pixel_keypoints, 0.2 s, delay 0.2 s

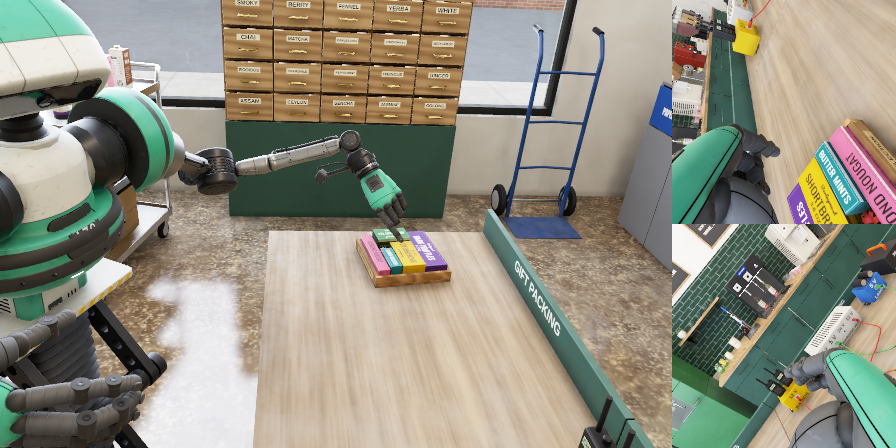R -221 118 525, 66 -23 71, 72 44 -53, 96, tips 15 -12 123, 21 106 124, 4 106 125, -13 107 122, -28 104 102. L 135 6 1377, 45 73 51, -22 -46 86, 71, tips 15 12 123, 15 -105 124, 6 -44 74, -10 -40 66, -21 -39 60. Base. Camera 769, 5 -88 -47

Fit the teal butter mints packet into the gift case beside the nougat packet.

R123782500 L532395529547442525558464531t500500501i500500500m500500500r500499499l500500500 B500500500
